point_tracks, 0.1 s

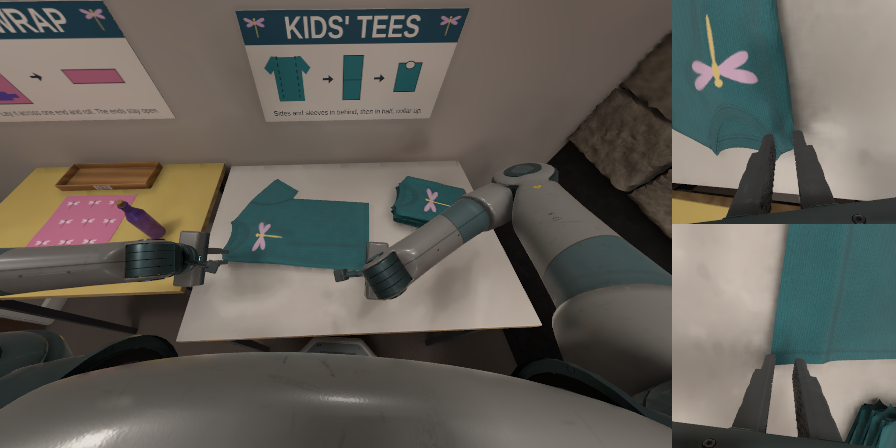R 100 126 670, 3 12 99, 6 -99 12, 20. L -346 101 686, 3 13 99, -6 99 -12, 20. Base. Head 3 56. Camera 669, 0 -56 -83
0: (374.0, 268.3, 0.551)
1: (368.0, 272.1, 0.667)
2: (368.5, 258.4, 0.672)
10: (196.9, 257.0, 0.567)
11: (221.2, 262.6, 0.683)
12: (222.7, 249.5, 0.688)
base: (0.000, 0.000, 0.000)
head: (0.052, 0.977)

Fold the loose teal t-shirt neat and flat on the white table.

0: (375.0, 263.1, 0.544)
1: (368.6, 272.4, 0.656)
2: (369.0, 258.5, 0.665)
10: (195.6, 251.9, 0.559)
11: (219.4, 262.7, 0.671)
12: (221.7, 249.4, 0.680)
